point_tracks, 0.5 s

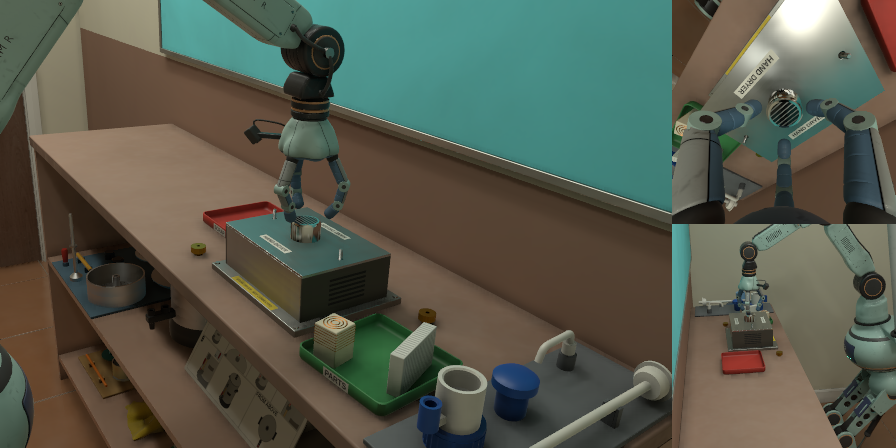R -48 -26 1048, -5 93 37, 61 -26 75, 58, tips 0 -37 147, 32 19 147, -32 19 146. Base. Camera 502, 6 -93 -36
0: (308.1, 134.6, 1.004)
1: (289.4, 212.8, 1.019)
2: (320.4, 201.2, 1.077)
3: (0.000, -0.037, 0.147)
4: (0.032, 0.019, 0.147)
5: (-0.032, 0.019, 0.146)
base: (0.000, 0.000, 0.000)

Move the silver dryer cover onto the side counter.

0: (307.1, 156.2, 1.018)
1: (288.7, 233.0, 1.032)
2: (319.3, 220.5, 1.091)
4: (0.033, 0.018, 0.147)
5: (-0.032, 0.019, 0.147)
